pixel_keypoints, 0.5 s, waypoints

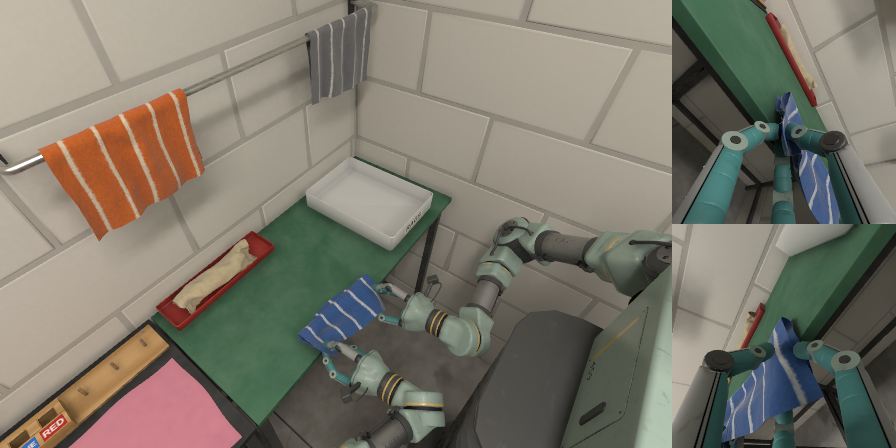R 109 180 930, -77 -30 57, 17 76 63, 25, tips 0 -20 146, 18 10 147, -18 11 147. L -14 286 830, -77 -30 57, -16 -76 -62, 3, tips 0 9 147, 8 -6 146, -7 -7 148. Base. Camera 1625, -3 -70 -72

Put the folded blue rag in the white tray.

R582633497541598503542607491t500510500i491495500m508495500 L536725500490671484495694516t500467475i465522465m539525459 B500500500
